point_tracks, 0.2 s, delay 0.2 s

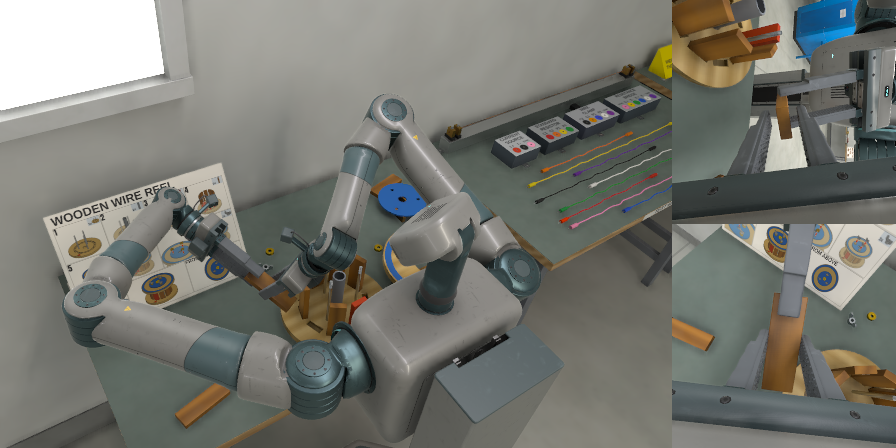R -150 146 1348, -58 37 73, 46 -59 66, 41. L -190 120 1352, 78 63 2, 43 -51 -75, 35. Base. Camera 2115, 8 -72 -69
0: (297.7, 269.6, 1.260)
1: (263.2, 294.5, 1.328)
2: (277.1, 277.0, 1.368)
10: (213.2, 242.3, 1.350)
11: (257.2, 269.4, 1.331)
12: (249.6, 279.8, 1.373)
base: (0.000, 0.000, 0.000)

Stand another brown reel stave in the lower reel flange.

0: (297.7, 269.6, 1.260)
1: (264.5, 292.8, 1.331)
2: (275.9, 278.6, 1.364)
10: (213.2, 242.3, 1.350)
11: (254.8, 272.7, 1.345)
12: (252.1, 276.5, 1.360)
